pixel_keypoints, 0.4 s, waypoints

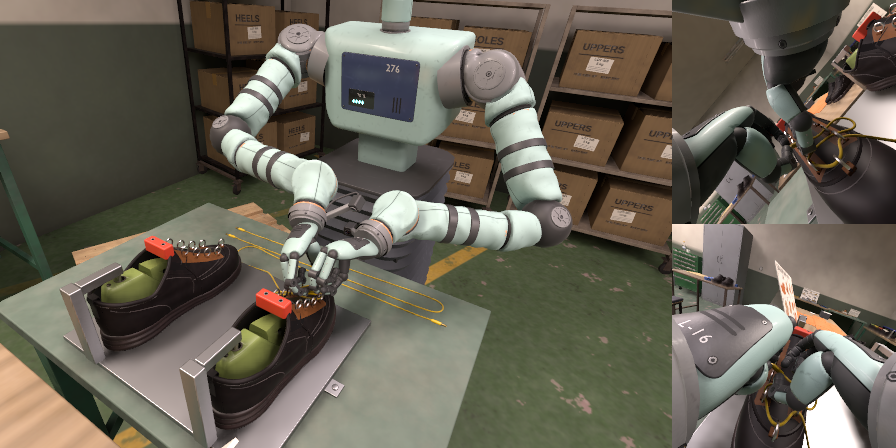R -41 110 582, 22 98 0, -55 13 -82, 4, tips 14 27 91, 15 51 92, 6 37 62. L -27 109 568, -44 89 -9, 48 32 82, 0, tips 14 -32 90, 16 -44 92, 5 -37 55. Base. Camera 491, 6 -86 -50

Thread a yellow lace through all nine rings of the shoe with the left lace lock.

R454482502476591505465598498t500500500i500501500m500500500 Lt501496498i501504498m500500500 B500500500
